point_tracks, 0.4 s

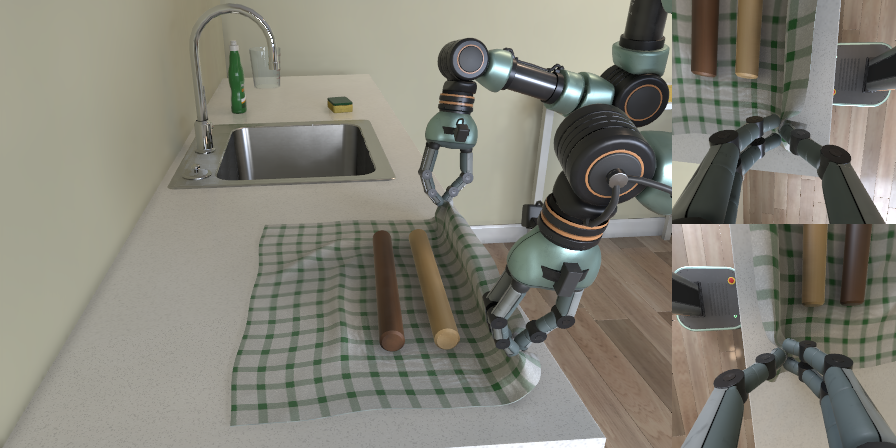R 188 -49 1043, -11 97 21, -99 -9 -9, 0, tips 0 -6 146, 12 7 147, -12 6 147. L 205 126 655, -12 80 59, 99 9 9, 0, tips 0 5 146, 12 -12 148, -12 -10 147. Base. Camera 453, -2 -91 -41
0: (451.5, 127.2, 1.018)
1: (446.6, 195.8, 1.044)
2: (435.6, 194.7, 1.042)
3: (0.000, -0.006, 0.146)
4: (0.012, 0.007, 0.147)
5: (-0.012, 0.006, 0.147)
10: (556.2, 253.0, 0.585)
11: (527.8, 336.8, 0.656)
12: (510.4, 335.5, 0.654)
13: (0.000, 0.005, 0.146)
14: (0.012, -0.012, 0.148)
15: (-0.012, -0.010, 0.147)
base: (0.000, 0.000, 0.000)

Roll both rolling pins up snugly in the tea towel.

0: (412.6, 121.8, 1.010)
1: (402.1, 190.6, 1.036)
2: (391.0, 188.4, 1.033)
3: (0.000, 0.012, 0.137)
4: (0.012, -0.007, 0.141)
5: (-0.012, -0.009, 0.141)
10: (489.3, 243.6, 0.580)
11: (457.2, 329.5, 0.649)
12: (439.9, 326.5, 0.646)
13: (0.000, -0.014, 0.136)
14: (0.012, 0.004, 0.141)
15: (-0.012, 0.003, 0.141)
